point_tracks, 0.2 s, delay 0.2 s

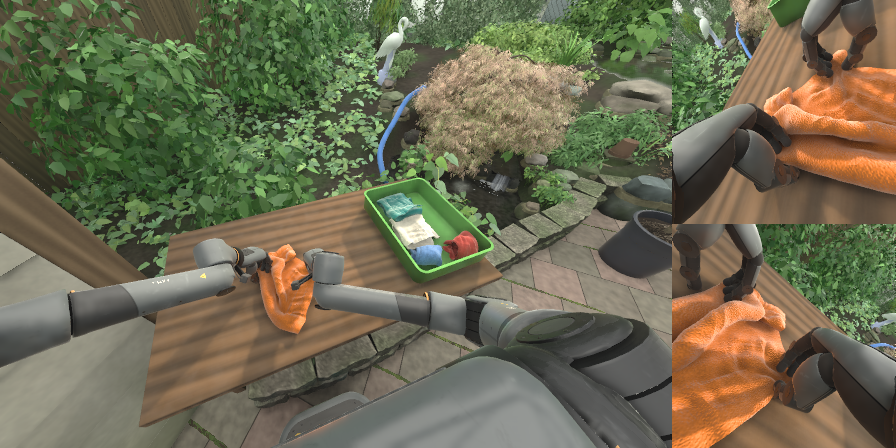R -75 166 752, -1 67 74, -37 -69 62, 14, tips 18 37 120, 25 66 123, 6 70 123, -15 70 121. L -250 165 744, -4 74 67, -43 59 -68, 29, tips 17 -24 124, 26 -69 124, 6 -70 124, -15 -70 121. Base. Camera 682, 0 -68 -73
0: (310.2, 252.0, 0.663)
1: (314.4, 276.7, 0.741)
2: (311.2, 268.2, 0.763)
3: (0.018, 0.037, 0.120)
4: (0.025, 0.066, 0.123)
5: (0.006, 0.070, 0.123)
6: (-0.015, 0.070, 0.121)
10: (252.3, 248.8, 0.663)
11: (254.7, 278.5, 0.727)
12: (264.5, 267.4, 0.760)
13: (0.017, -0.024, 0.124)
14: (0.026, -0.069, 0.124)
15: (0.006, -0.070, 0.124)
16: (-0.015, -0.070, 0.121)
base: (0.000, 0.000, 0.000)

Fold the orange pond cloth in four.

0: (310.1, 252.4, 0.663)
1: (315.3, 279.4, 0.737)
2: (310.2, 265.8, 0.770)
3: (0.017, 0.021, 0.124)
4: (0.026, 0.072, 0.124)
5: (0.006, 0.072, 0.124)
6: (-0.015, 0.072, 0.121)
10: (252.4, 249.1, 0.665)
11: (254.7, 278.9, 0.728)
12: (264.6, 267.7, 0.762)
13: (0.017, -0.023, 0.123)
14: (0.026, -0.070, 0.124)
16: (-0.015, -0.071, 0.121)
